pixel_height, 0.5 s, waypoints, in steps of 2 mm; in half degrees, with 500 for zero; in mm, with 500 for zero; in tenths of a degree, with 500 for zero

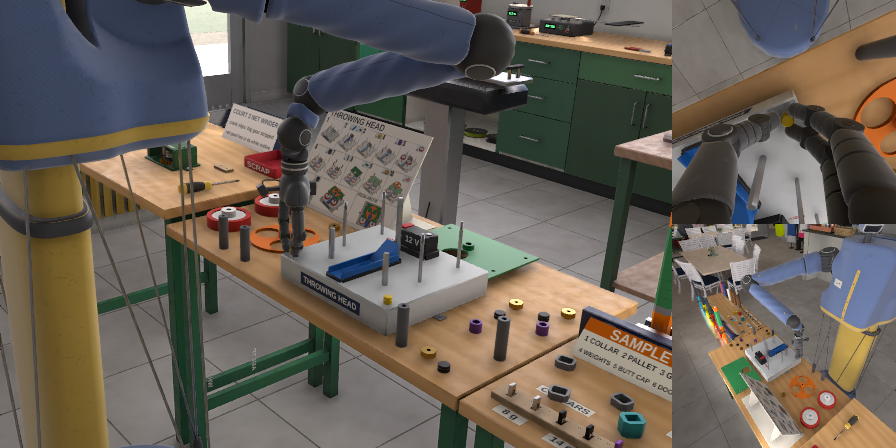R -77 703 1662, 0 100 0, -24 0 97, 7, tips 0 -16 176, 15 14 177, -15 13 178. Base. Camera 1548, 1 36 93, 100 -3 0

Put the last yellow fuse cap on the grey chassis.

R293244423500500500524t500490500i500512500m500514500 B500500500
